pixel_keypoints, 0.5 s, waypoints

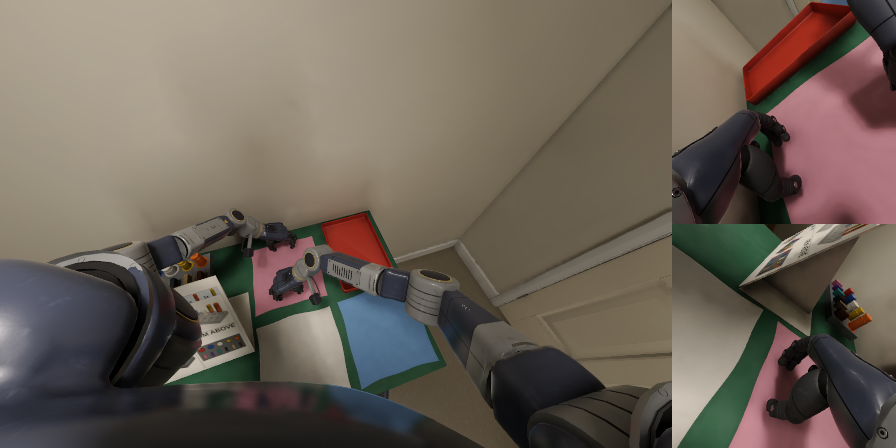R -160 241 772, -2 56 83, -98 17 -14, 50, tips 15 14 125, 24 79 126, 6 79 125, -10 40 66, -21 39 59. L -208 90 879, 2 55 83, -95 27 -16, 50, tips 15 -14 124, 24 -79 125, 6 -79 126, -10 -40 66, -21 -39 59. Base. Head 12 56. Camera 795, 0 -56 -83

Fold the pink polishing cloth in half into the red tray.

R447585506465599506442607504t500499500i500500500m500500500r500500500l500500500 L439510504440536505454530502t500499500i499500500m500500500l500500500 B500500500
